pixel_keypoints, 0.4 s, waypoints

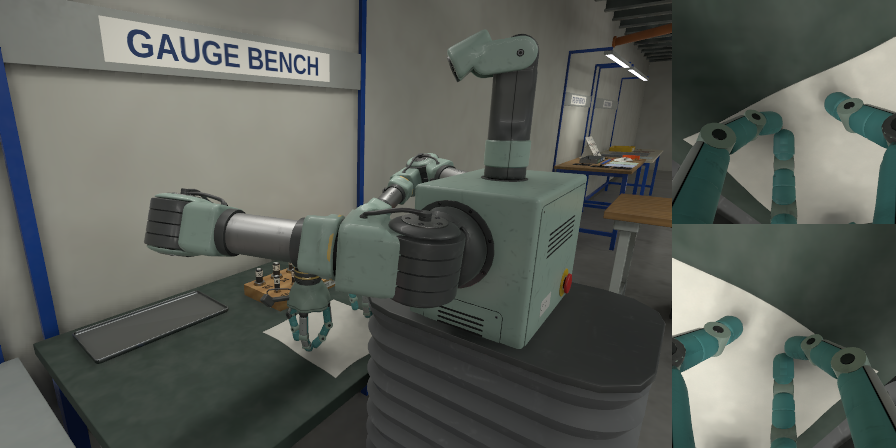R 85 225 1030, 2 97 25, 72 16 -67, 27, tips 0 -45 147, 8 5 146, -9 4 146. L -57 264 886, 2 97 25, -72 -16 67, 27, tips 0 45 147, 9 -5 147, -9 -5 146. Base. Camera 1372, 0 -97 -26

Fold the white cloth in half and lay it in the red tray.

R532569503523627505539638501t500499500i501500500m500501500 L472608504468676501480686506t500500500i500500500m501500500 B500500500
